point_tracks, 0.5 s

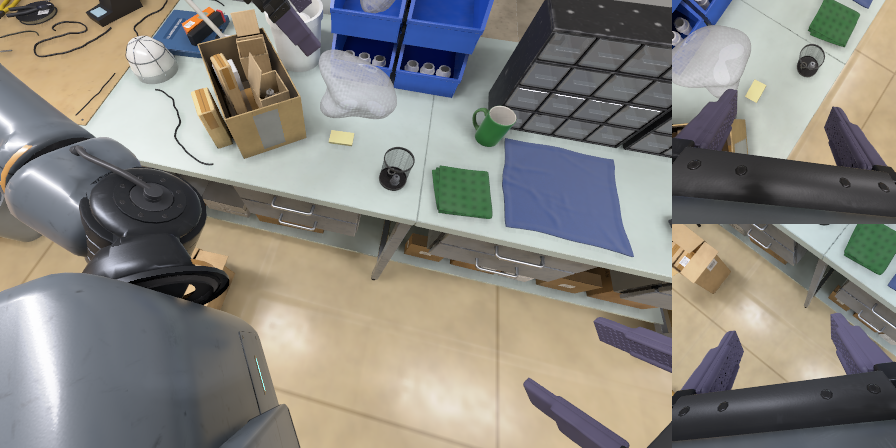R 241 140 264, -27 -10 96, 84 -52 18, 94. L -50 -329 433, 54 19 82, 17 93 -32, 94. Base. Camera 673, 0 -41 -91
0: (822.0, 495.1, 0.149)
1: (537.4, 400.5, 0.254)
2: (615.2, 330.4, 0.274)
10: (243.7, -57.0, 0.335)
11: (308.8, 45.8, 0.415)
12: (299.8, -2.5, 0.452)
base: (0.000, 0.000, 0.000)

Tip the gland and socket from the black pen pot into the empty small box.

0: (822.2, 495.5, 0.149)
1: (537.5, 400.7, 0.254)
2: (615.3, 330.5, 0.274)
10: (301.0, 48.9, 0.429)
11: (354.1, 108.2, 0.502)
12: (338.9, 65.1, 0.540)
